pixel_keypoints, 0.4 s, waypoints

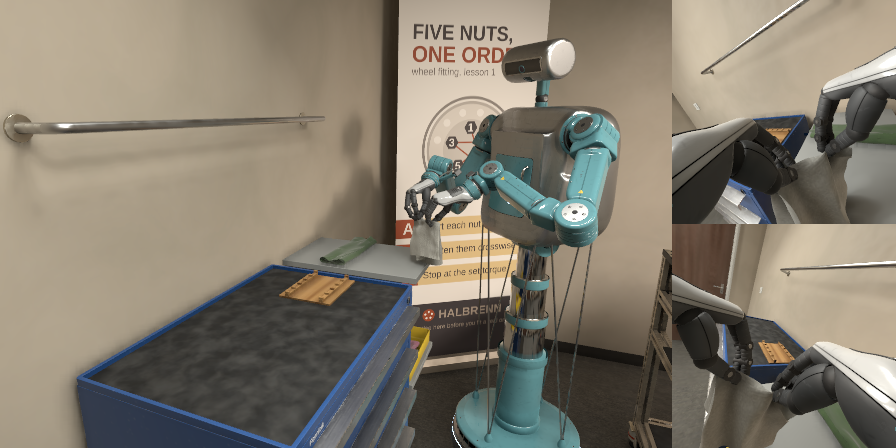R 268 -24 1417, -2 97 -23, -90 -11 -41, 0, tips 15 45 123, 22 53 125, 4 53 124. L 296 -8 1354, -33 79 52, 90 11 41, 0, tips 17 -41 123, 21 -55 125, 4 -54 125. Base. Camera 1439, -1 -97 -24

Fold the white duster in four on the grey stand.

R589435495591489495585487497t501508497i499492497m501498499 L617448487602496491597495492t500491497i499509497m500504498 B500500500
